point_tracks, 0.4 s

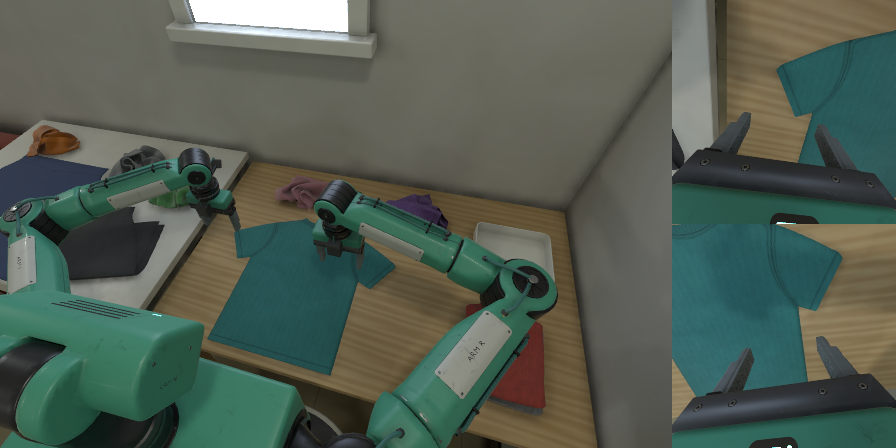R 12 88 877, 6 63 77, 96 18 -22, 84. L -323 -2 999, 5 64 77, 96 19 -22, 86. Base. Camera 871, -5 -64 -77
0: (337.4, 228.5, 0.785)
1: (320.1, 254.3, 0.889)
2: (360.3, 262.9, 0.865)
10: (206.8, 192.3, 0.907)
11: (237.6, 225.6, 0.988)
12: (204.4, 218.7, 1.011)
base: (0.000, 0.000, 0.000)

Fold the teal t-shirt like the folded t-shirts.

0: (308.2, 239.3, 0.778)
1: (295.7, 264.6, 0.881)
2: (332.5, 272.8, 0.859)
10: (211.3, 192.3, 0.919)
11: (240.1, 225.1, 1.000)
12: (209.7, 218.8, 1.022)
